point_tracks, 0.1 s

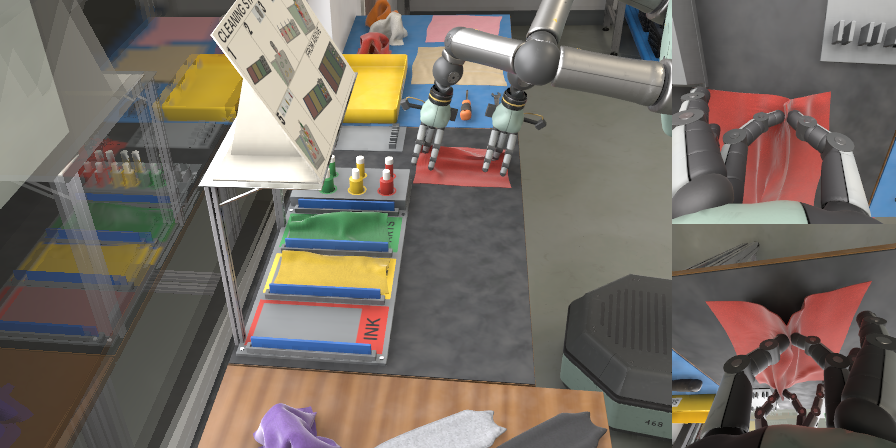R 419 -189 2024, -16 76 63, -18 60 -78, 0, tips 0 -3 143, 23 85 142, 0 14 147, -23 88 141. L 243 -207 2073, -16 76 63, 19 -60 78, 1, tips 0 12 144, 23 -86 141, 0 -7 145, -23 -85 141. Base. Camera 1097, -7 -81 -58
0: (508.2, 112.6, 1.949)
1: (494.4, 149.4, 2.032)
2: (494.2, 153.4, 2.016)
3: (0.000, -0.003, 0.143)
4: (0.023, 0.085, 0.142)
5: (0.000, 0.014, 0.147)
6: (-0.023, 0.088, 0.141)
10: (435.9, 108.1, 1.998)
11: (425.4, 144.2, 2.082)
12: (424.6, 148.3, 2.065)
13: (0.000, 0.012, 0.144)
14: (0.023, -0.086, 0.141)
15: (0.000, -0.007, 0.145)
16: (-0.023, -0.085, 0.141)
base: (0.000, 0.000, 0.000)

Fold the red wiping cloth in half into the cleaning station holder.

0: (508.2, 112.6, 1.949)
1: (494.3, 149.4, 2.032)
2: (494.1, 153.4, 2.016)
3: (0.000, -0.001, 0.143)
5: (0.000, 0.006, 0.144)
6: (-0.023, 0.092, 0.137)
10: (435.7, 108.1, 1.998)
11: (425.1, 144.3, 2.081)
12: (424.4, 148.1, 2.065)
13: (0.000, 0.010, 0.143)
14: (0.023, -0.085, 0.141)
15: (0.000, -0.005, 0.144)
16: (-0.023, -0.086, 0.141)
